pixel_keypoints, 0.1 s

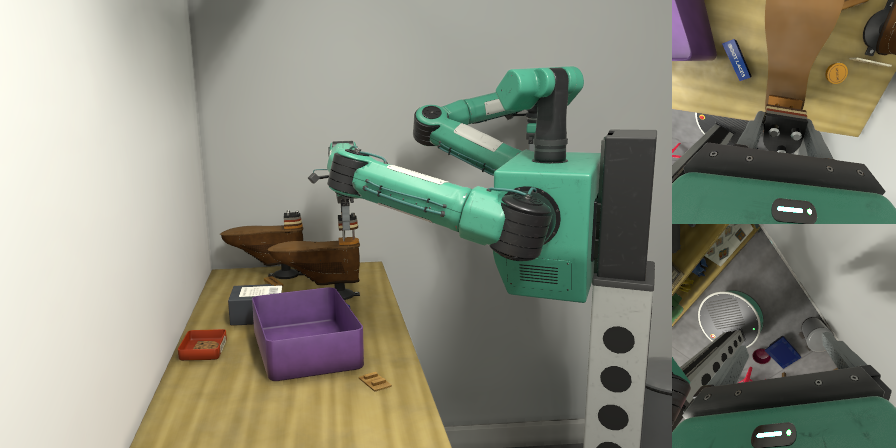R 636 -202 2051, 4 97 24, 44 -23 87, 110. L 28 -2 1905, 4 97 25, -4 -25 97, 55. Base. Camera 1469, -4 -97 -24

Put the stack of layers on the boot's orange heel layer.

R699348500694409500701400500 L507440500508495498509503503 B500500500
